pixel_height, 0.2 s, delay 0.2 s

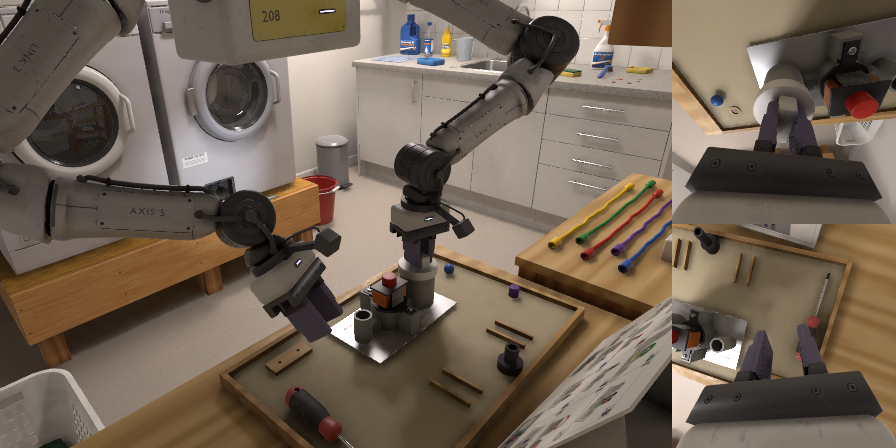R -35 408 544, 56 80 -22, -35 -1 -94, 34. L 135 452 792, -1 100 0, -91 -1 -42, 17. Base. Camera 570, -2 43 90, 100 4 0

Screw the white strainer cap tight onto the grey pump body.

R321319163 L417255116499511499483 B500500500
